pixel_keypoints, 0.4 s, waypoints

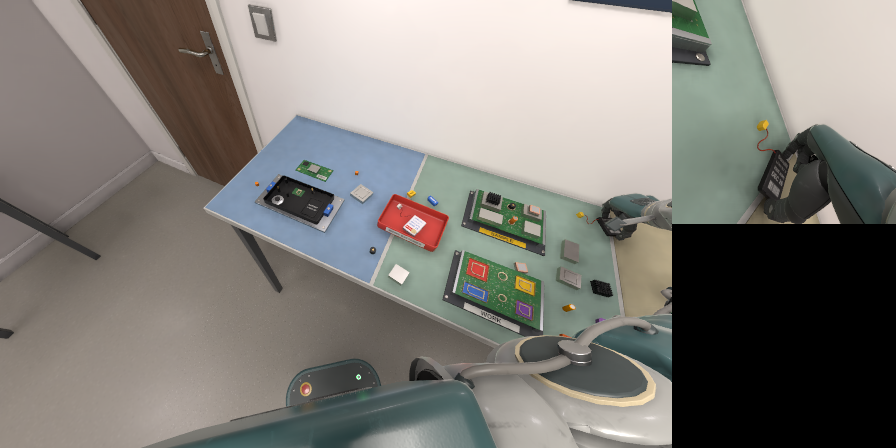R 778 0 681, 42 51 75, 7 -84 54, 40, tips 14 7 124, 15 79 125, 6 44 74, -10 40 66, -21 39 60. Base. Head -11 57. Camera 586, 0 -55 -83

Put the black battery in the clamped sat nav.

R798458491779506499771486486t502511500i501491500m500500495r500500495l501500495 B500500500
